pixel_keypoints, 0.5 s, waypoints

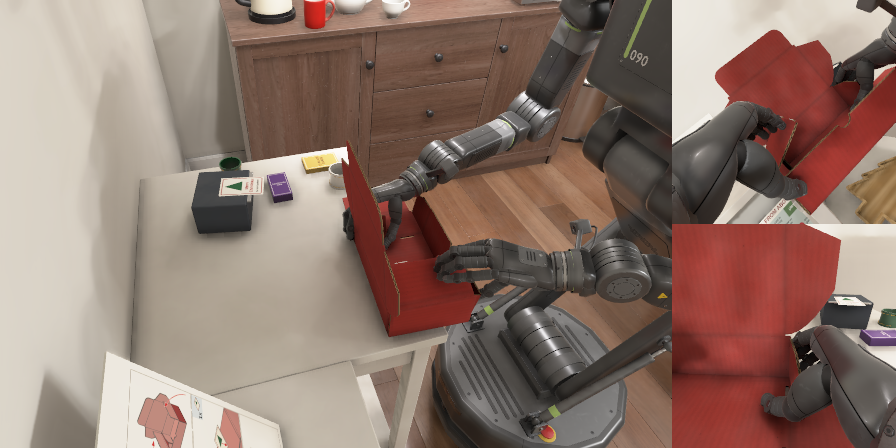R 66 29 911, -29 96 -2, -94 -28 -20, 54, tips 21 14 124, 20 87 125, 4 80 125, -12 78 121, -27 80 109. L 211 92 758, -61 49 62, 76 59 29, 78, tips 15 -3 125, 20 -94 126, 4 -98 125, -13 -94 121, -28 -95 107. Base. Camera 1444, 0 -73 -68

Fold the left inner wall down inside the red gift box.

R550438503550531504514514503t494496500i500499500m500500500r500500500l500500500 L667522518640607505598563537t499496500i501503500m500503500r500504500l500504502 B500500500
